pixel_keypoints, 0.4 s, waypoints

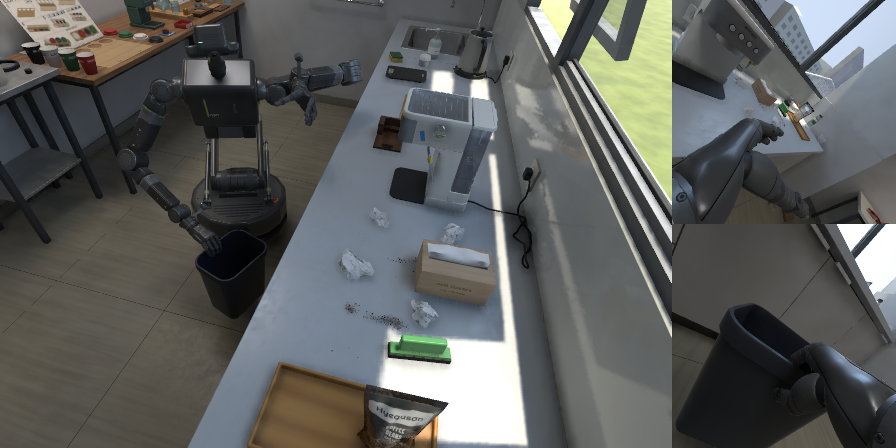R -518 116 1616, 31 84 44, 77 5 -64, 1, tips 16 37 124, 26 52 124, 5 53 125, -12 54 122, -27 61 108. L -143 -375 1220, -49 63 -60, -87 -41 28, 96, tips 15 12 123, 21 -106 124, 4 -106 125, -13 -107 122, -28 -104 102. Base. Camera 1583, 7 -73 -68

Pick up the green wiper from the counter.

R364479460377516458378516462t504536482i494486493m501491495r501493497 L475305500 B500500500
